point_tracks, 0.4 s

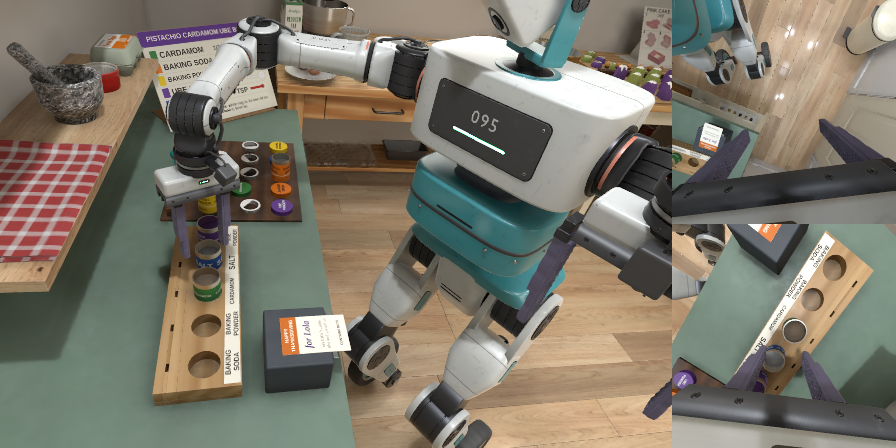R -247 36 818, -12 78 61, -80 29 -52, 64. L 262 134 453, -11 78 62, 64 53 -55, 128. Base. Camera 684, 11 -78 -62
0: (198.8, 189.3, 0.744)
1: (224.5, 235.5, 0.840)
2: (181.5, 249.5, 0.796)
10: (651.8, 269.5, 0.379)
11: (662.2, 406.0, 0.412)
12: (524.4, 306.4, 0.494)
base: (0.000, 0.000, 0.000)

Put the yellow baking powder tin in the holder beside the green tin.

0: (199.0, 152.7, 0.810)
1: (223.4, 199.3, 0.905)
2: (183.5, 210.5, 0.862)
10: (651.9, 268.5, 0.379)
11: (662.4, 405.4, 0.412)
12: (524.3, 305.8, 0.494)
